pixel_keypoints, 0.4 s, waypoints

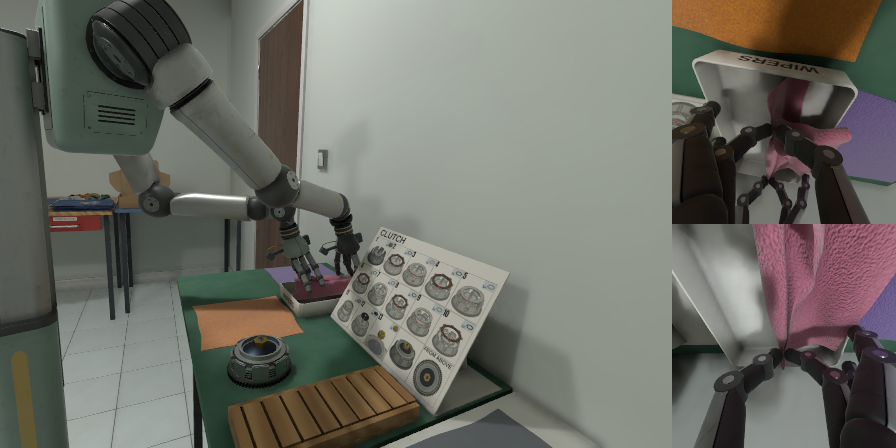R 62 170 1145, 23 94 24, -46 -11 88, 0, tips 0 -10 144, 23 77 145, 0 8 145, -23 77 145. L -101 174 1071, 24 94 25, -52 -10 85, 1, tips 0 -1 143, 23 -78 145, 0 -20 145, -23 -77 145. Base. Camera 458, 7 -98 -19

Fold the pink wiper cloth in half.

R512531486522582487519580487t500505498i500501500m500491496 L459535486469587483471588491t500495497i500500500m500508498r500499500 B500500500
